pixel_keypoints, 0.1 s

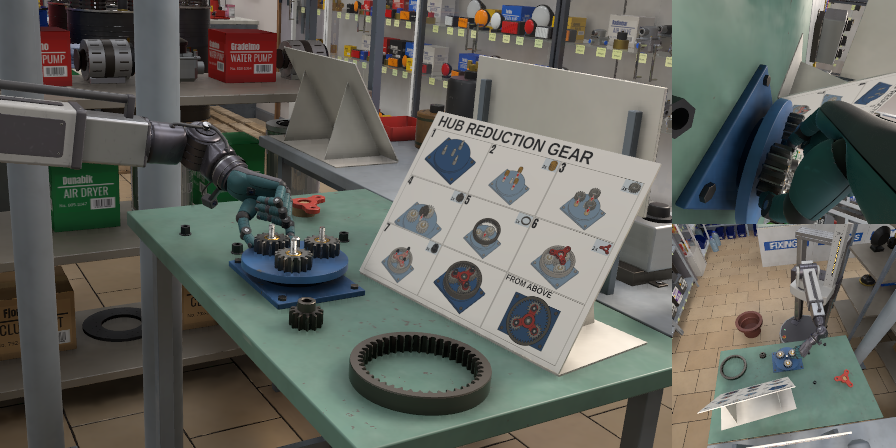R -104 26 1324, 13 77 -62, 98 -2 19, 26, tips 15 15 122, 15 78 123, 7 33 70, -8 29 64, -17 31 56. Base. Camera 480, 5 -95 -30

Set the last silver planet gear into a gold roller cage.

R430435498426515499446515497t499500500i500501500m500500500r500500499l501499502 B500500500
